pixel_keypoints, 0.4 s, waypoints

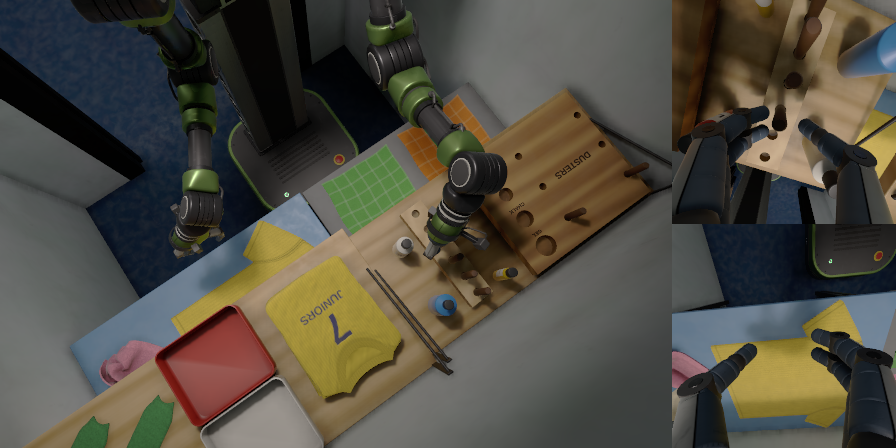R -347 49 1188, 0 18 98, 82 -56 10, 60, tips 0 -39 145, 12 38 146, -12 38 146. L 232 35 977, 16 31 94, -65 75 -14, 32, tips 0 25 145, 12 -24 147, -12 -24 146. Base. Camera 1376, 0 -19 -98

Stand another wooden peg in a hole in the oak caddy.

R353516500354540500381513500t500500500i500500500m500500500 L610497504598538503614509504t500501500i500500500m500500500
